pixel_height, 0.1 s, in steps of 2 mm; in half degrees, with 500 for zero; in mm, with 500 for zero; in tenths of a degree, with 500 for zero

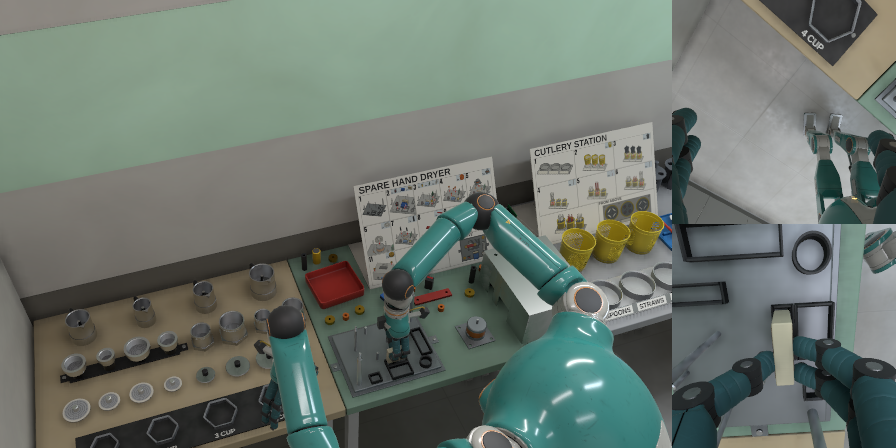R 133 1418 1080, 1 100 -2, 31 -2 -95, 9, tips 0 -13 145, 12 13 146, -12 13 146. L -104 1260 842, 0 100 0, 59 0 81, 126, tips 0 75 145, 12 -74 147, -12 -74 147. Base. Camera 2346, -1 68 74, 100 1 0

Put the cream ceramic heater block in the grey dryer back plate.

R393350461500500500491t500512495i500492497m500492497 L291395543 B500500500
